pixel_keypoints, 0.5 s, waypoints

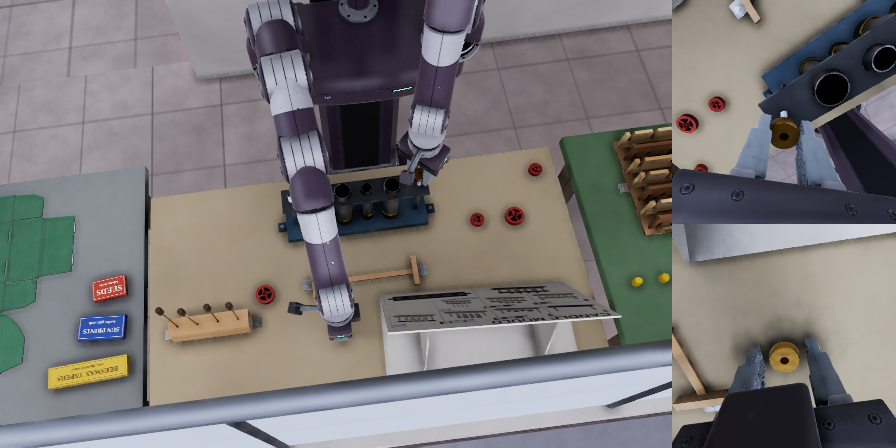R 9 228 1370, 5 39 92, 12 91 -39, 45. L 183 -109 1318, 6 39 92, -79 -54 28, 28. Base. Camera 2162, -5 -40 -91

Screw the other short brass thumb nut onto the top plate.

R500629501502637498504663505 L587384507579423504586430510 B500500500
